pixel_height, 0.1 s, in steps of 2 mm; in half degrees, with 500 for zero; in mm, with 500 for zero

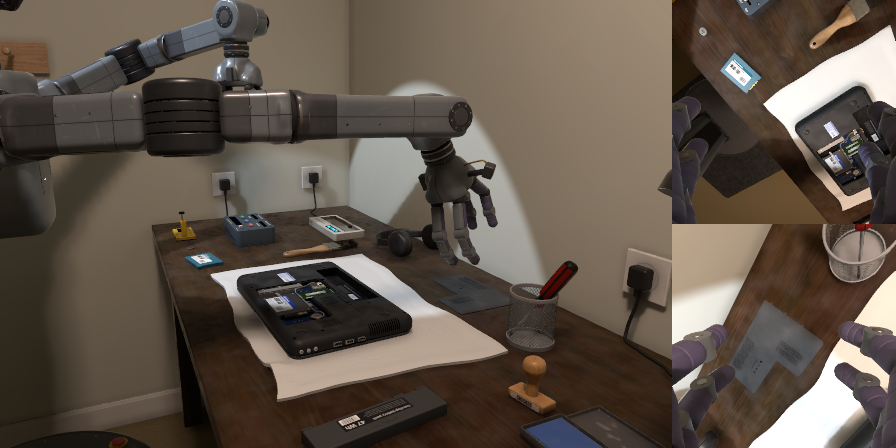R 267 285 981, 42 90 15, -49 36 -80, 103, tips 22 -61 176, 22 61 176, -22 61 176, -22 -61 176. L -234 102 1282, 0 100 1, 98 0 -21, 151, tips 22 88 176, 22 -88 176, -22 -88 176, -22 88 176. Camera 1194, 0 25 97, 100 1 0

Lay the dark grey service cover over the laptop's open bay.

R470242448488472496501t500500500i500500500m500500500r500500500 L240133546
